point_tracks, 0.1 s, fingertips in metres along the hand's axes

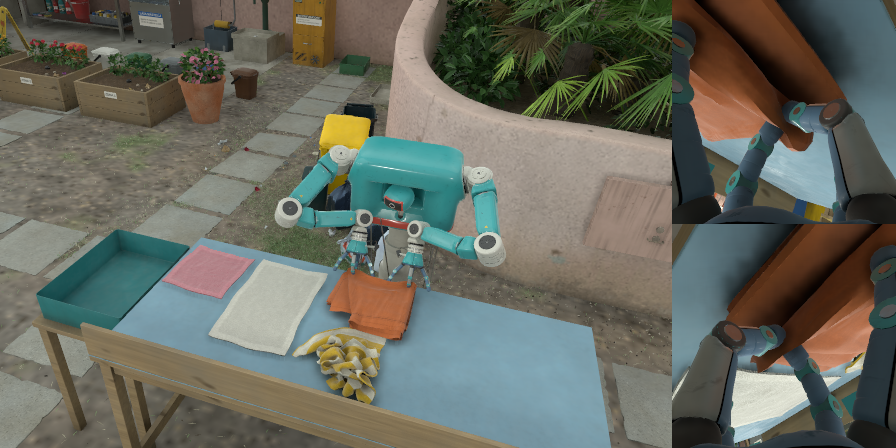R 69 188 2011, -15 99 4, -24 0 -97, 2, tips 0 -8 120, 76 0 122, 0 8 120, -75 0 122. L 277 232 1960, -18 98 4, 19 -1 98, 1, tips 0 7 121, 77 0 121, 0 -8 120, -75 0 122. Base. Camera 2095, 5 -84 -54
0: (357.6, 240.8, 2.006)
1: (353.4, 270.8, 2.022)
2: (352.2, 271.4, 2.000)
3 thumb: (0.000, -0.008, 0.120)
4 index: (0.076, 0.000, 0.122)
5 middle: (0.000, 0.008, 0.120)
6 ring: (-0.075, 0.000, 0.122)
10: (413.6, 253.0, 1.955)
11: (408.0, 283.6, 1.970)
12: (407.7, 284.3, 1.949)
13 thumb: (0.000, 0.007, 0.121)
14 index: (0.077, 0.000, 0.121)
15 middle: (0.000, -0.008, 0.120)
16 ring: (-0.075, 0.000, 0.122)
base: (0.000, 0.000, 0.000)

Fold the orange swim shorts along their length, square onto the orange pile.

0: (357.8, 240.9, 2.018)
1: (353.3, 271.0, 2.029)
2: (352.2, 271.3, 2.009)
3 thumb: (0.000, 0.009, 0.109)
5 middle: (0.000, -0.015, 0.102)
10: (414.1, 253.4, 1.966)
11: (408.4, 284.1, 1.977)
12: (408.2, 284.5, 1.957)
13 thumb: (0.000, -0.012, 0.107)
14 index: (0.076, 0.000, 0.121)
15 middle: (0.000, 0.016, 0.101)
